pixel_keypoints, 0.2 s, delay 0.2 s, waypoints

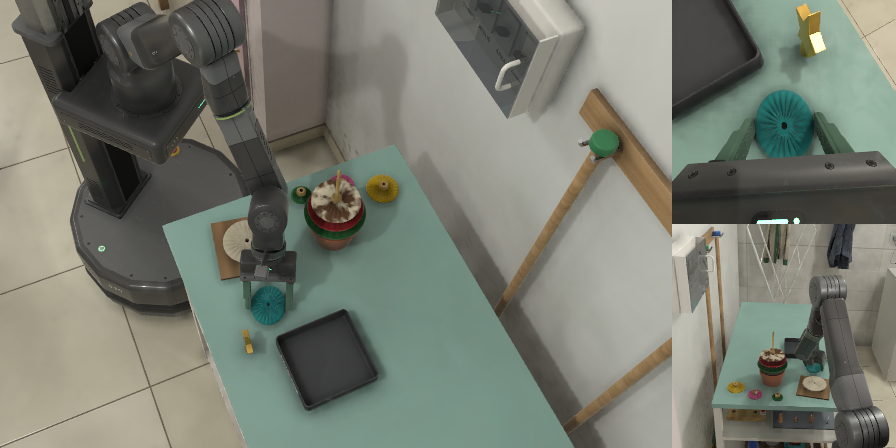R -141 164 1554, -5 83 55, -100 -4 -4, 72. Base. Camera 1454, 5 -49 -87

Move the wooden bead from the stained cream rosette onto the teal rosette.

R431544497462616497402614496 B500500500
